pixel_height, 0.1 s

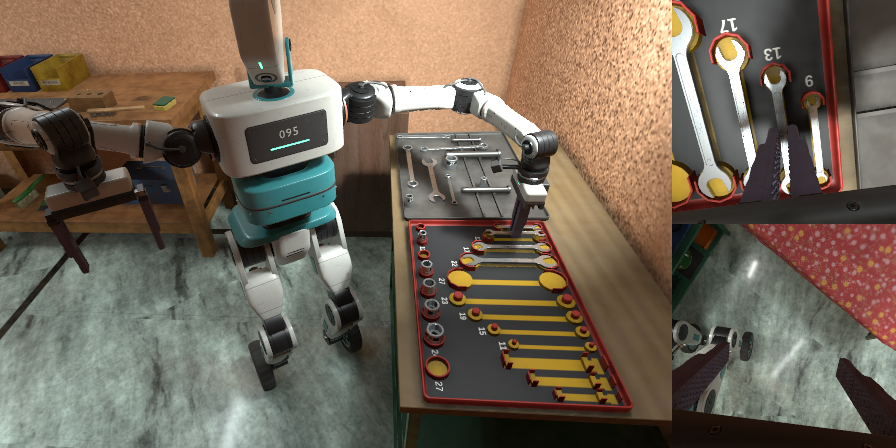R -444 529 596, 0 100 0, -90 0 -43, 128. L 448 745 869, 0 100 0, 8 0 100, 10. Base. Camera 787, -3 63 78, 100 5 0

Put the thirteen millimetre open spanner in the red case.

L514232033500500500490 B500500500
